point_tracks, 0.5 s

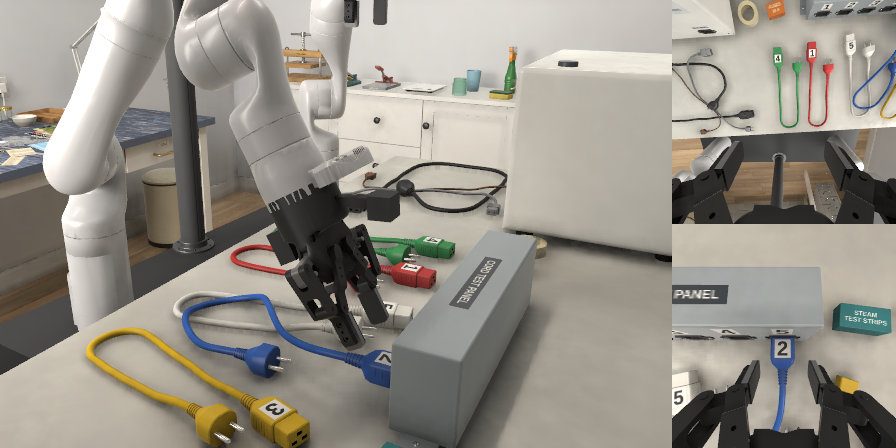R 26 96 662, 43 90 9, -46 30 -83, 54. L 47 -318 978, -1 94 34, -52 29 -80, 85. Camera 414, 1 -94 -34
0: (309.6, 212.1, 0.652)
1: (374.4, 301.0, 0.693)
2: (343.8, 331.2, 0.631)
10: (367.3, -68.5, 0.937)
11: (348.4, 17.8, 0.936)
12: (381.1, 15.8, 1.021)

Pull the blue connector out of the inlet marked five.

0: (313.9, 220.1, 0.653)
1: (378.6, 308.1, 0.694)
2: (348.5, 339.0, 0.632)
10: (367.2, -68.4, 0.937)
11: (348.3, 17.9, 0.936)
12: (381.1, 15.8, 1.021)
